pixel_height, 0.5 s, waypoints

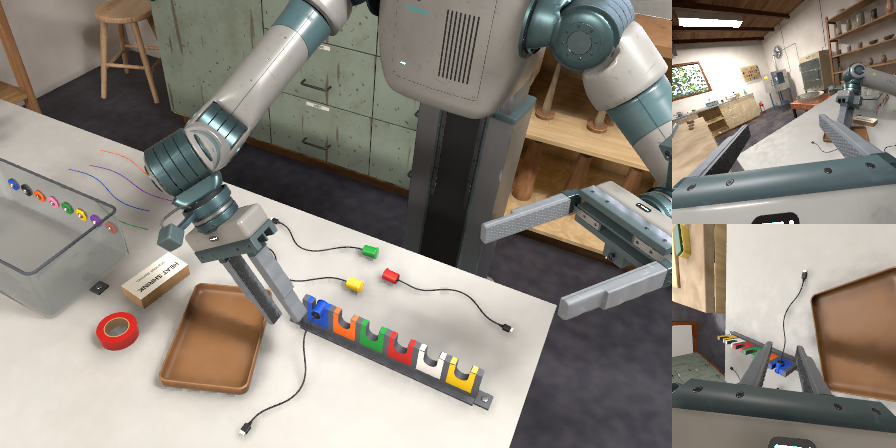R -66 644 542, 51 81 -28, -71 58 39, 44. L 217 443 442, -92 7 -38, -37 11 92, 128. Camera 723, 1 66 75, 100 -1 0

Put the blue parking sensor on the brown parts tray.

R310313050500499500489 L528264280500500500500
